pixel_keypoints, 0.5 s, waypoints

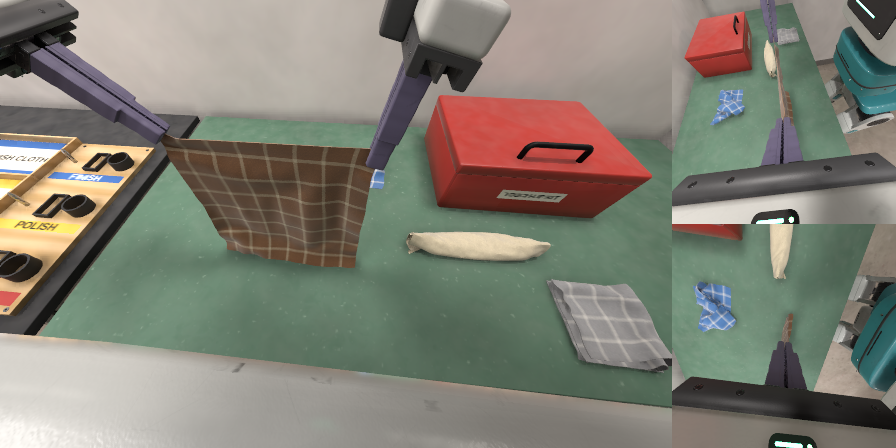R 54 -87 303, -21 55 81, -11 81 -58, 2. L -239 -125 310, 67 50 55, -12 80 -59, 2. Base. Head 6 54. Camera 1268, 0 -58 -81

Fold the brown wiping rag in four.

R581249640540385592540397604 L230244619334361602340351591 B500500500
